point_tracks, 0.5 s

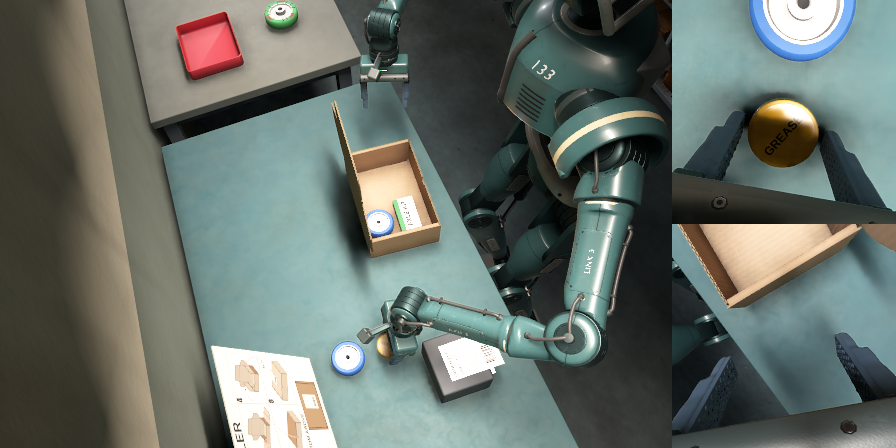R 121 -301 1453, 8 67 74, -99 -1 12, 86. L 120 264 1297, -11 52 85, -19 -85 49, 67. Base. Camera 1290, -10 -48 -87
0: (383.1, 58.3, 1.365)
1: (405.7, 100.7, 1.447)
2: (362.7, 101.3, 1.460)
10: (400.3, 322.8, 1.195)
11: (384.9, 324.6, 1.318)
12: (394.0, 362.0, 1.276)
base: (0.000, 0.000, 0.000)

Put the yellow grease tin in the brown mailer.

0: (383.1, 58.2, 1.365)
1: (405.7, 100.6, 1.447)
2: (362.8, 101.3, 1.460)
10: (400.2, 323.2, 1.197)
11: (385.5, 328.0, 1.317)
12: (393.1, 359.3, 1.281)
